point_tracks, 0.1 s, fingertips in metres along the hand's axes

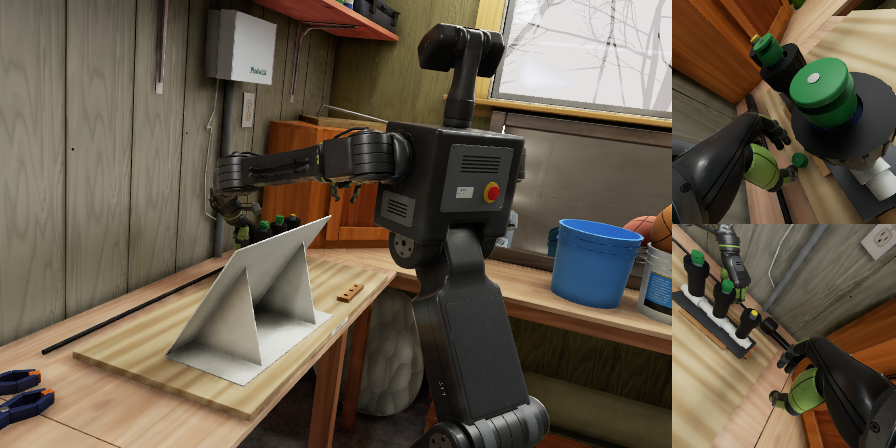R 30 -86 1777, -12 96 24, -97 -16 16, 36, tips 15 21 125, 24 72 126, 6 72 125, -10 40 66, -21 39 59. L -280 90 1636, -12 96 24, -44 16 -88, 31, tips 15 -24 124, 24 -70 125, 7 -70 125, -10 -40 66, -21 -40 59. Base. Camera 584, 12 -96 -24
0: (348.6, 161.4, 1.748)
1: (352.1, 198.4, 1.772)
2: (335.9, 195.8, 1.781)
3 thumb: (0.015, 0.021, 0.125)
4 index: (0.024, 0.072, 0.126)
5 middle: (0.006, 0.072, 0.125)
6 ring: (-0.010, 0.040, 0.066)
7 little: (-0.021, 0.039, 0.059)
10: (247.0, 214.5, 1.608)
11: (238.9, 254.1, 1.613)
12: (248.8, 250.6, 1.659)
13 thumb: (0.015, -0.024, 0.124)
14 index: (0.024, -0.070, 0.125)
15 middle: (0.007, -0.070, 0.125)
16 ring: (-0.010, -0.040, 0.066)
17 little: (-0.021, -0.040, 0.059)
base: (0.000, 0.000, 0.000)

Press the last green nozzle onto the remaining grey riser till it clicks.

0: (348.4, 161.2, 1.748)
1: (351.9, 198.1, 1.772)
2: (335.7, 195.6, 1.781)
10: (246.5, 217.8, 1.609)
11: (238.0, 257.3, 1.616)
12: (248.7, 253.9, 1.660)
16 ring: (-0.010, -0.040, 0.065)
